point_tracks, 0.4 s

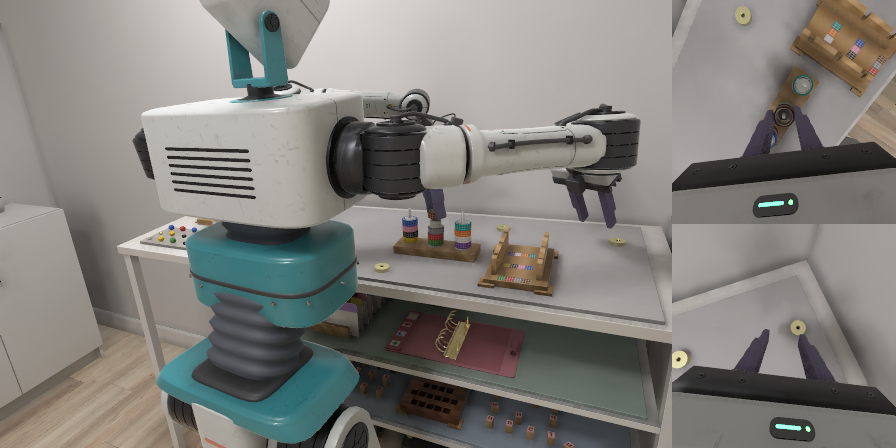R 614 -14 1081, 50 68 53, 54 24 -81, 54. L 241 -31 1106, 25 90 36, 23 30 -92, 36. Base. Camera 476, -9 -94 -33
0: (585.4, 179.8, 1.017)
1: (580.5, 213.7, 1.111)
2: (611.9, 221.0, 1.051)
10: (426.0, 162.9, 1.063)
11: (440.2, 213.2, 1.080)
12: (430.1, 206.8, 1.132)
base: (0.000, 0.000, 0.000)

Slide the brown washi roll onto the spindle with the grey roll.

0: (607.9, 185.1, 1.022)
1: (603.7, 219.1, 1.113)
2: (635.2, 226.9, 1.050)
10: (425.9, 163.1, 1.064)
11: (440.0, 213.4, 1.082)
12: (430.2, 207.1, 1.132)
